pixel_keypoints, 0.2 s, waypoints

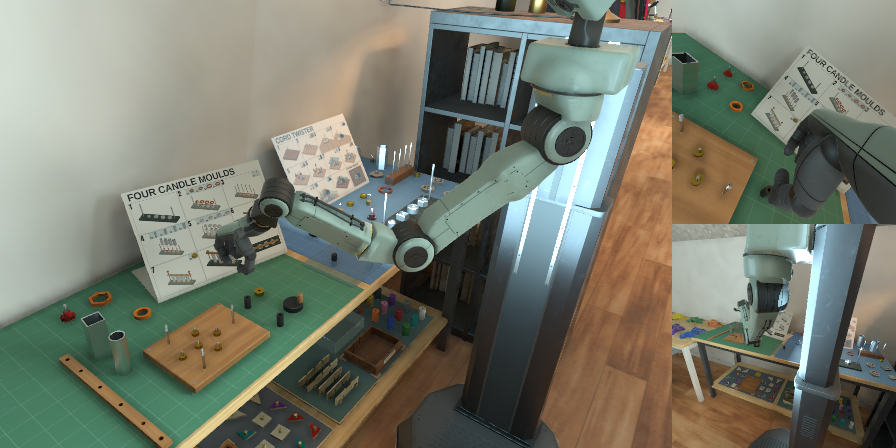R -249 111 1224, -7 89 46, -76 -34 55, 13, tips 22 33 128, 23 79 131, 7 52 89, -13 48 80. Base. Camera 821, 3 -88 -47

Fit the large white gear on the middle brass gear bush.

R398500501405569499394560502t500500500i500500500m500500500r500500499 B455501475
